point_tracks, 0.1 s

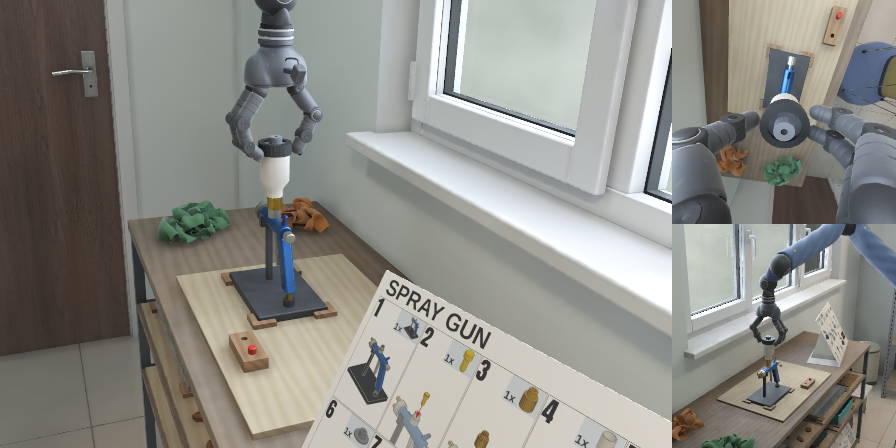R -106 -133 1223, -3 94 35, -86 15 -49, 62, tips 0 -43 170, 15 41 171, -15 42 172. Camera 603, 3 -94 -35
0: (274.9, 78.9, 1.181)
1: (295.4, 145.4, 1.243)
2: (253.3, 150.0, 1.203)
3: (0.000, -0.043, 0.170)
4: (0.015, 0.041, 0.171)
5: (-0.015, 0.042, 0.172)

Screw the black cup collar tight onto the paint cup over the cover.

0: (274.9, 78.4, 1.182)
1: (289.0, 142.9, 1.256)
2: (259.6, 151.5, 1.192)
3: (0.000, -0.043, 0.171)
